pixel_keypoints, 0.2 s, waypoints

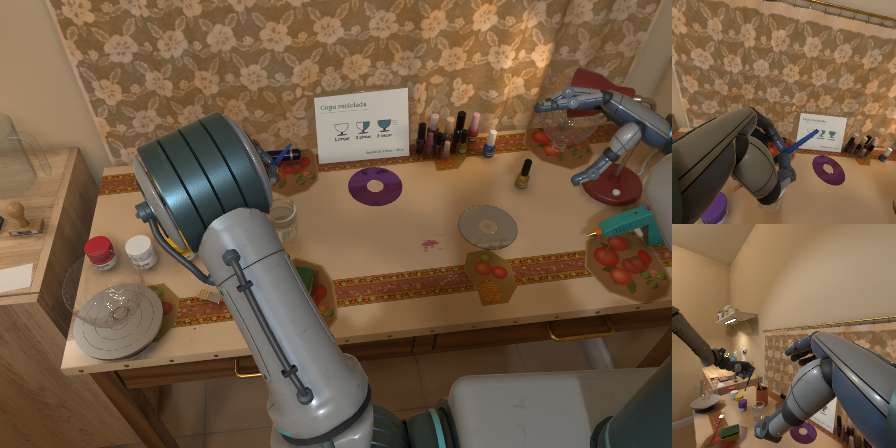R 320 -117 797, -85 43 32, -45 -89 1, 93, tips 15 -10 122, 21 103 119, 4 105 123, -13 105 119, -28 101 98. L -104 -95 964, 67 15 73, 41 74 -53, 0, tips 18 -38 104, 20 -55 103, 7 -32 72, -8 -29 66, -17 -31 58. Camera 1654, -2 -65 -76

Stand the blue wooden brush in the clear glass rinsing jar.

R809313500741429500705323500 L389374521450392515445382515t501498498i500504498m500500500r500500499l501500501
